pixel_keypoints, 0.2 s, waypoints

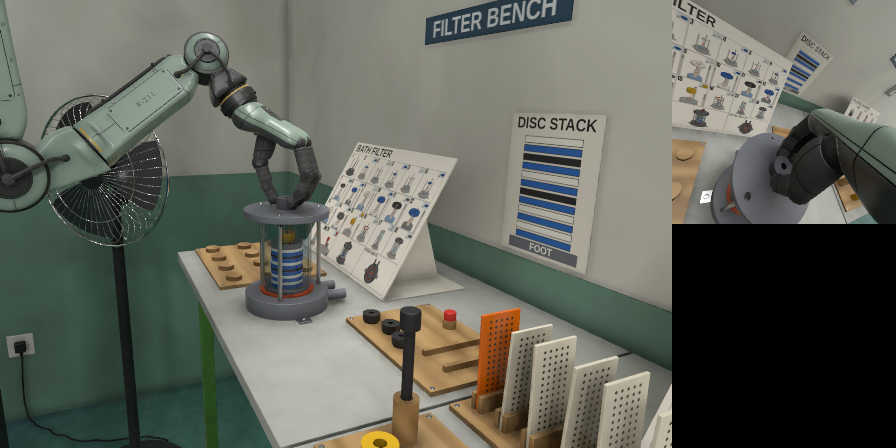R -88 -51 898, 1 97 24, 99 2 -13, 26, tips 19 34 148, 27 80 150, 5 79 149, -16 74 146. Base. Camera 353, 1 -97 -23

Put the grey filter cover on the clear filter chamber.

R447358501441459500458460502t502521494i499484495m501493497 B500500500
